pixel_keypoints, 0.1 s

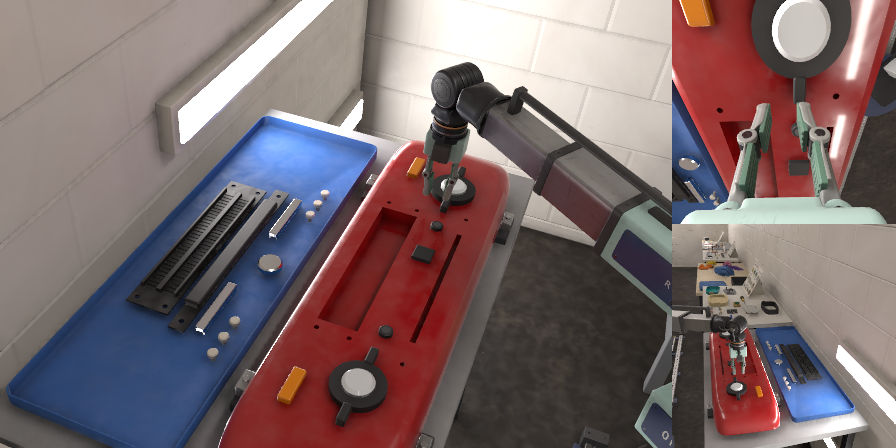R 198 -69 1492, -6 77 64, 92 29 -25, 27. Base. Camera 1006, 6 -77 -64

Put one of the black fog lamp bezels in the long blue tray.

R620372503599443503622453503
